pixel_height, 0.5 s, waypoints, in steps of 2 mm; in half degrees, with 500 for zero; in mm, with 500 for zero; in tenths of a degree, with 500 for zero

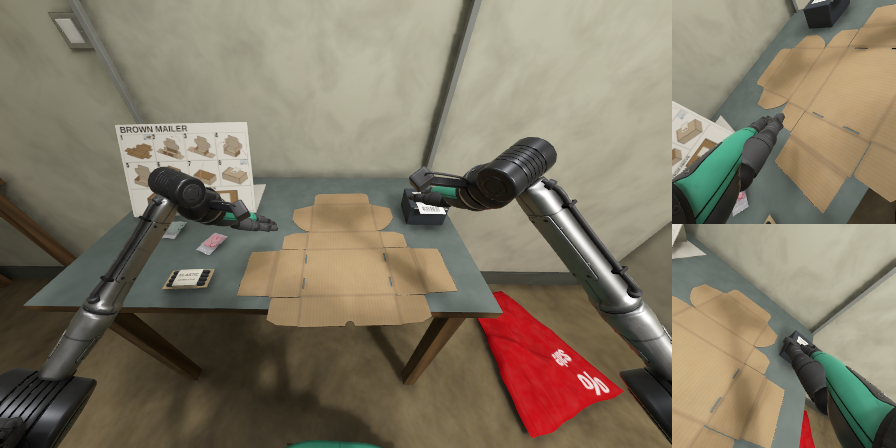R 204 325 352, 0 100 0, 4 0 100, 28, tips 55 104 75, 26 141 100, 4 153 102, -18 144 98, -39 120 89. L -214 399 359, -7 98 -18, -36 -19 -91, 30, tips 55 -104 75, 26 -143 97, 4 -153 102, -17 -142 101, -39 -121 88. Base. Camera 1297, 0 66 75, 100 1 0

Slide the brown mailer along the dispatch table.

R432228486500500500501i500503496m500501500r500500500l500502497 L247256436498505500500i500500500m500500500r499497495l499497496 B500500500
